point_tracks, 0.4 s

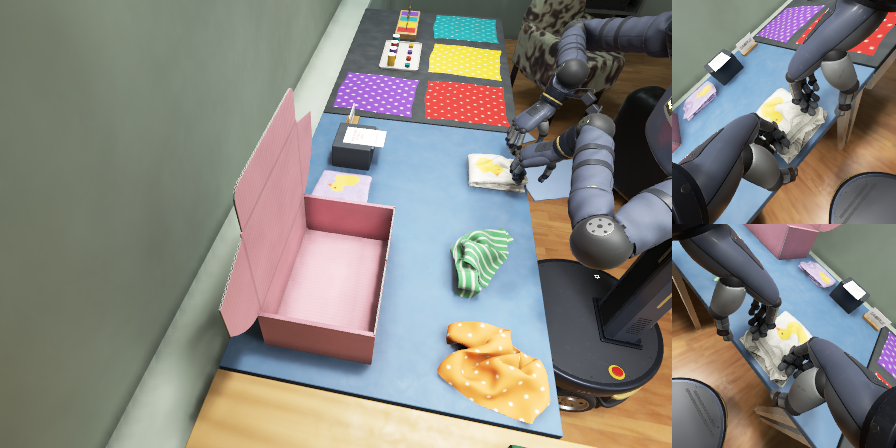R 540 -203 1181, 16 77 62, -97 24 -5, 30, tips 15 24 124, 21 69 125, 4 70 125, -12 70 122, -28 72 109. L 521 -128 1114, 19 61 77, 83 32 -46, 30, tips 15 -24 125, 21 -69 125, 4 -69 125, -13 -70 121, -28 -72 109. Base. Camera 1588, -1 -68 -73
0: (532.2, 111.2, 1.107)
1: (535.1, 148.9, 1.182)
2: (518.1, 153.1, 1.180)
3: (0.015, 0.024, 0.124)
4: (0.021, 0.069, 0.125)
5: (0.004, 0.070, 0.125)
6: (-0.012, 0.070, 0.122)
7: (-0.028, 0.072, 0.109)
10: (539.3, 140.4, 1.021)
11: (541.2, 177.2, 1.102)
12: (521.4, 172.1, 1.125)
13: (0.015, -0.024, 0.125)
14: (0.021, -0.069, 0.125)
15: (0.004, -0.069, 0.125)
16: (-0.013, -0.070, 0.121)
17: (-0.028, -0.072, 0.109)
base: (0.000, 0.000, 0.000)

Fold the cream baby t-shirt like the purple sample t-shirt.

0: (534.7, 112.8, 1.105)
1: (541.2, 148.9, 1.179)
2: (523.8, 154.3, 1.179)
3: (0.015, 0.023, 0.124)
4: (0.021, 0.070, 0.125)
7: (-0.028, 0.071, 0.110)
10: (541.7, 140.2, 1.024)
11: (548.0, 177.1, 1.098)
12: (527.5, 173.4, 1.125)
13: (0.015, -0.023, 0.124)
14: (0.021, -0.070, 0.125)
